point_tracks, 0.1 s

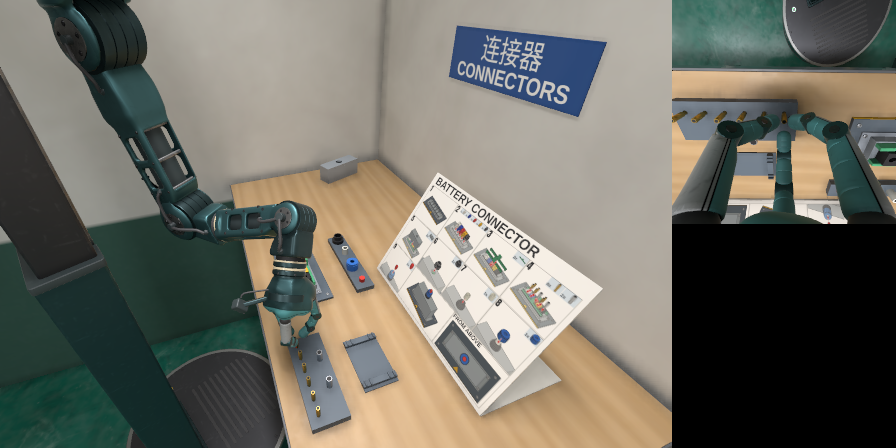R -83 224 693, 2 83 56, 16 -56 81, 13, tips 0 -15 153, 13 7 152, -13 7 153. Base. Camera 1432, -2 -83 -56
0: (288.6, 290.9, 0.625)
1: (292.1, 339.6, 0.679)
2: (296.3, 326.3, 0.706)
3: (0.000, -0.015, 0.153)
4: (0.013, 0.007, 0.152)
5: (-0.013, 0.007, 0.153)
base: (0.000, 0.000, 0.000)

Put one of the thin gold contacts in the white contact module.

0: (289.1, 294.4, 0.630)
1: (292.6, 342.6, 0.684)
2: (296.8, 329.1, 0.711)
4: (0.013, 0.008, 0.153)
